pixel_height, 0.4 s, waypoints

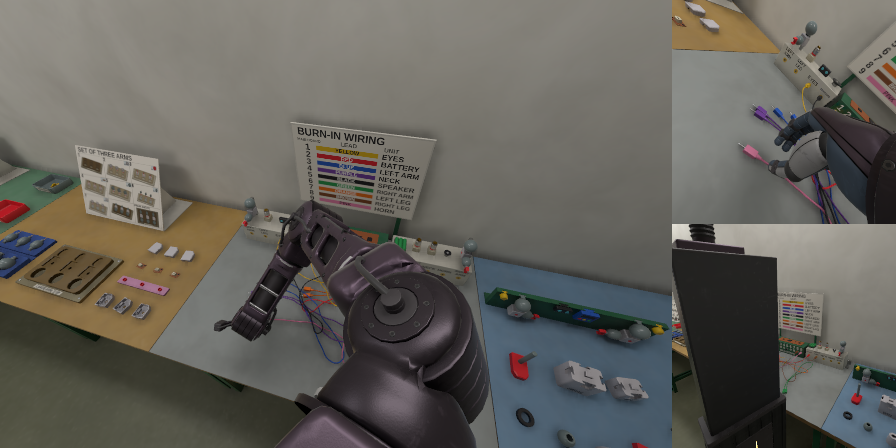R -220 716 320, -10 99 0, -2 0 100, 19, tips 12 23 105, 20 55 105, 6 55 105, -8 33 56, -18 33 50. Base. Head -60 46. Camera 793, 0 72 69, 100 0 0

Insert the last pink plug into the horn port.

R259316027500502500506t500497500i499503500m500503500r500500499l500500499 B500500500 E501500
